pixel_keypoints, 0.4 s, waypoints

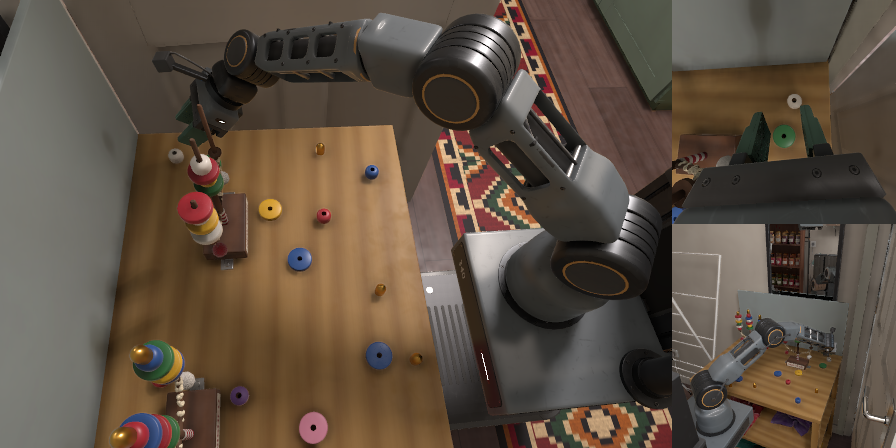R -263 -172 751, -72 45 52, -24 -87 42, 40. Base. Camera 716, 6 -44 -90

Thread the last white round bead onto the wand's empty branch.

R366330561331401559330363557
